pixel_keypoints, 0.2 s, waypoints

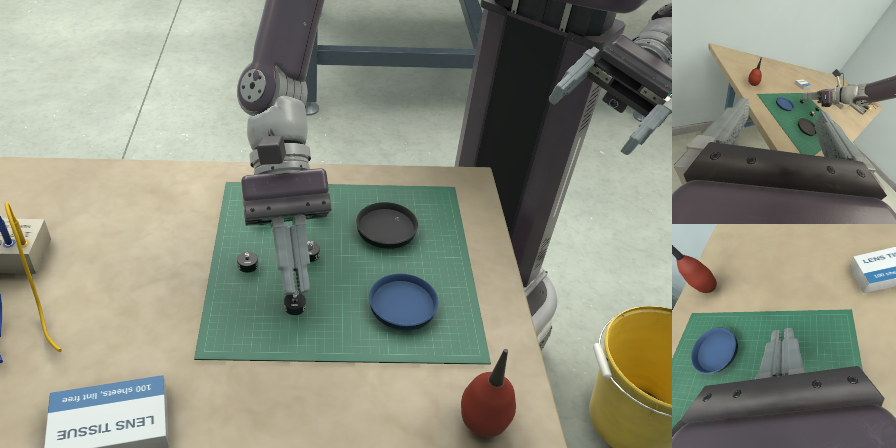R -45 65 770, 13 98 -14, -98 11 -16, 5. L 313 -130 829, -67 59 -46, -73 -62 28, 94. Camera 1464, 3 -73 -68

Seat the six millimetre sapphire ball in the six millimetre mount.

R445439505469592505447596505 L804265500719297500798379500
